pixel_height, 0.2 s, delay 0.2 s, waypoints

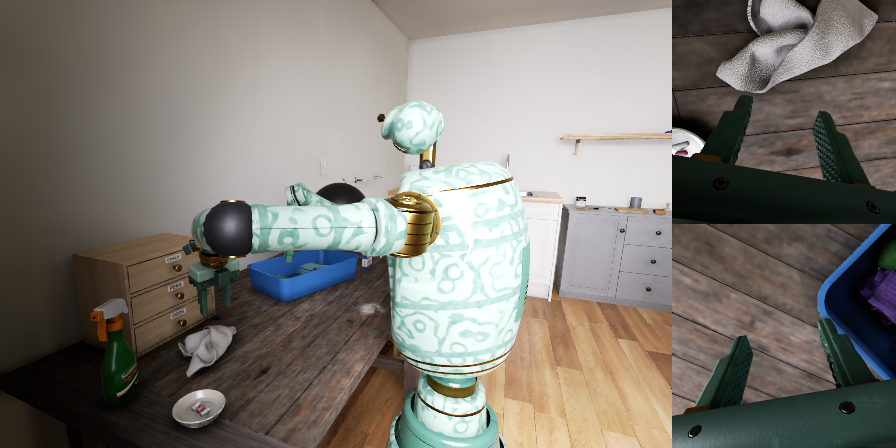R -161 349 1200, -18 98 -3, -22 -1 97, 57. L -301 381 870, -9 98 16, 67 -6 74, 53. Base. Camera 539, 0 19 98, 100 0 0

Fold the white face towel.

R272264180499476503500 L207304159500500500504 B500500500
